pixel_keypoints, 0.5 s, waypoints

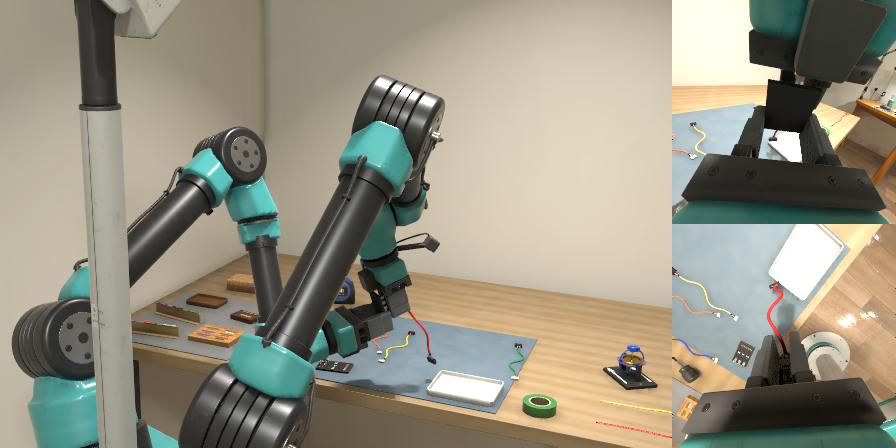R 114 155 1661, 31 88 37, 38 24 -89, 16. L 82 176 1664, 90 -30 31, 38 24 -89, 44. Camera 739, 1 -97 -25

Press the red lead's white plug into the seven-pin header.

R537542499552620497558628500 L487668501550642503538629498
